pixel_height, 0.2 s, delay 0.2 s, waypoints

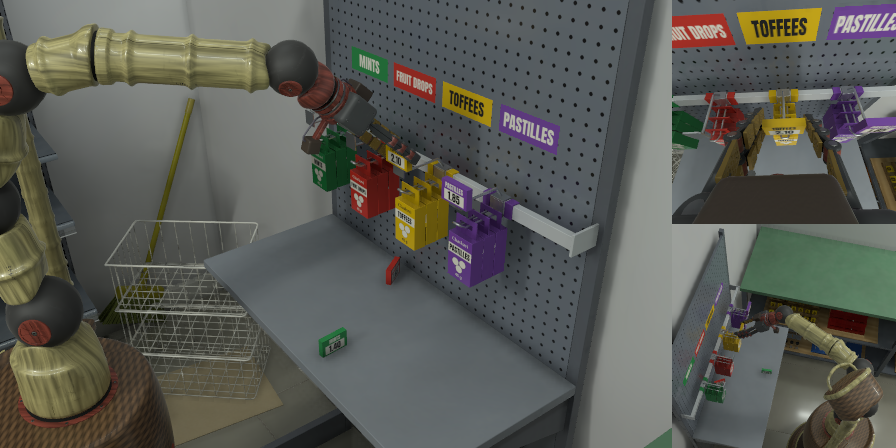R 89 525 1150, 61 68 41, 56 0 -83, 59. Base. Camera 924, -2 51 86, 100 4 0

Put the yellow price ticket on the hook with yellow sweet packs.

R398154388501500499494 B499500500
